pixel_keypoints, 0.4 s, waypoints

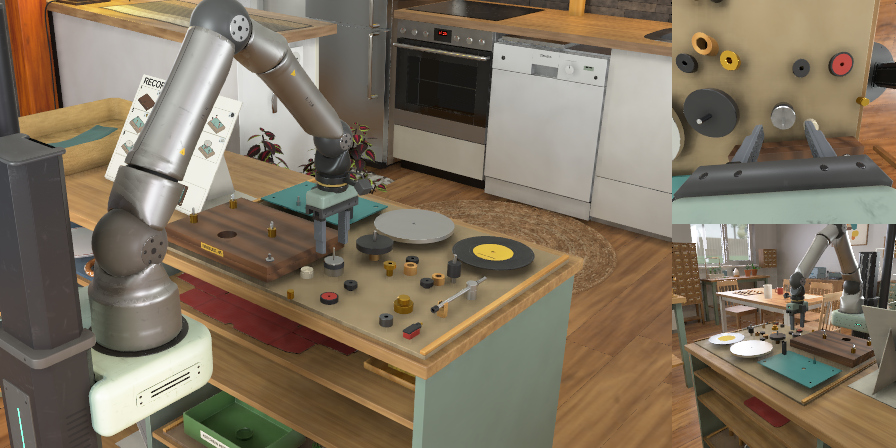R -8 37 1754, -1 92 38, -66 28 -70, 58. Base. Camera 784, 1 -92 -38

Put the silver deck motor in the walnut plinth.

R498448500509521500484538500 B500501500
